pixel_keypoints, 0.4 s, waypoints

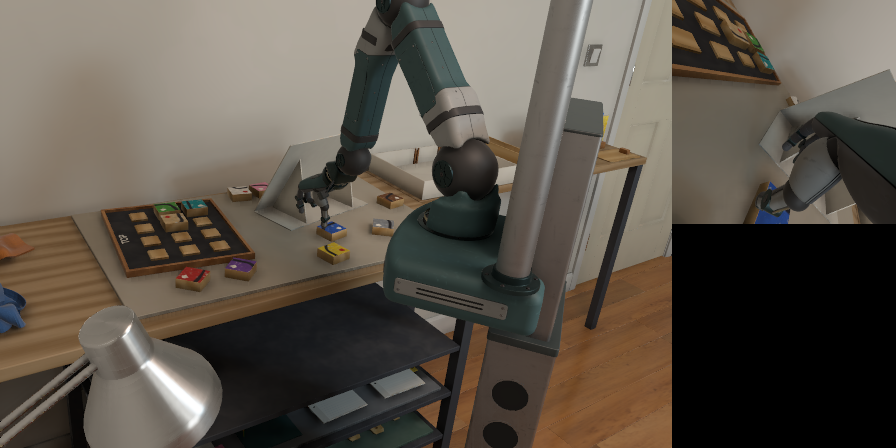R -59 -21 1604, -3 81 59, -70 -44 56, 44, tips 15 6 124, 15 87 126, 7 44 74. Base. Camera 708, 8 -91 -41

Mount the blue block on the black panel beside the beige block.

R489420517505490506486480512t500500500i500500500m500500500 B500500500
